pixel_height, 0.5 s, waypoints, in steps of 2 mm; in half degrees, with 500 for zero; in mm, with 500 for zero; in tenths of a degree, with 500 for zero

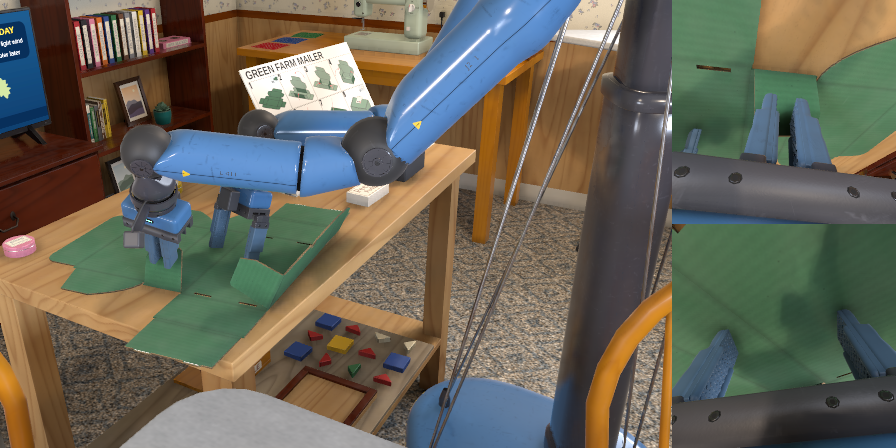R -191 565 1103, -24 94 -23, 69 0 -72, 94. L -286 514 986, -9 93 36, -94 -20 29, 16. Base. Camera 1343, 0 42 91, 100 1 0

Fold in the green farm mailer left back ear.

R234256382501499499501 L181261396500500499500 B500500500
